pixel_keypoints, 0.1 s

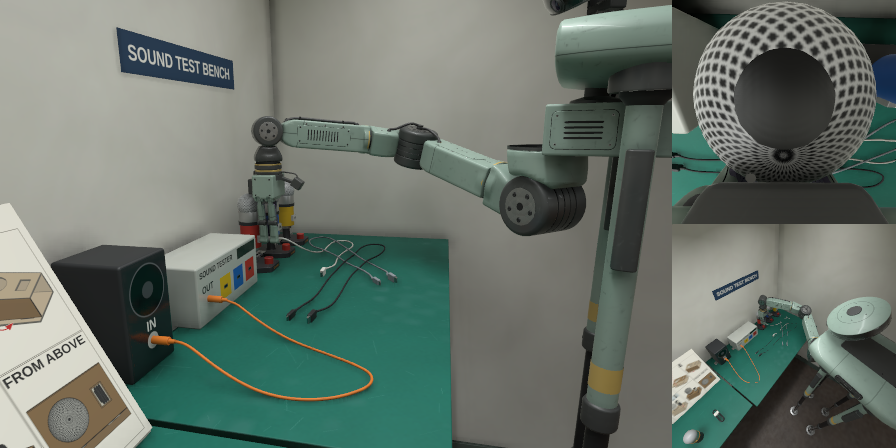R -158 26 1086, 1 98 21, 22 -21 95, 11. Base. Camera 1145, -1 -98 -22

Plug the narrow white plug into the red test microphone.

R433442500433517505437513496 B500500500
